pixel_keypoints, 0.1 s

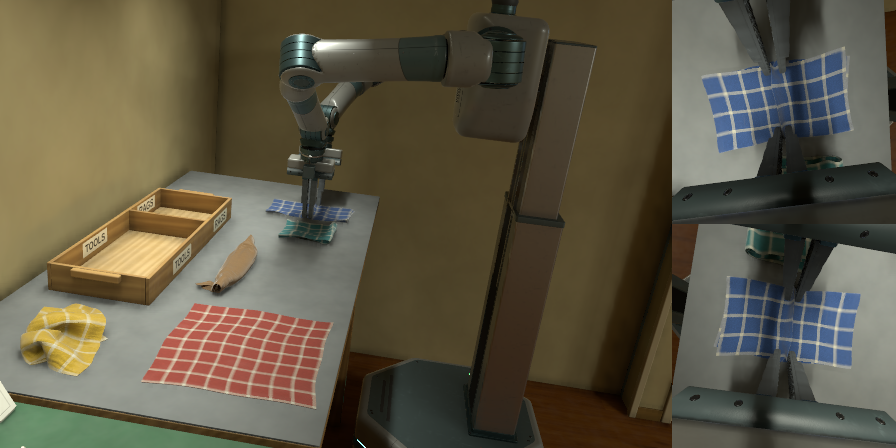R -66 -72 1931, -13 98 13, -99 -14 9, 14. L -82 -33 1821, -9 91 41, 99 14 -10, 7. Base. Camera 604, 10 -94 -34

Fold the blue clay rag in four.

R482408500481465501474464501 L474425500477485500465482501 B500500500
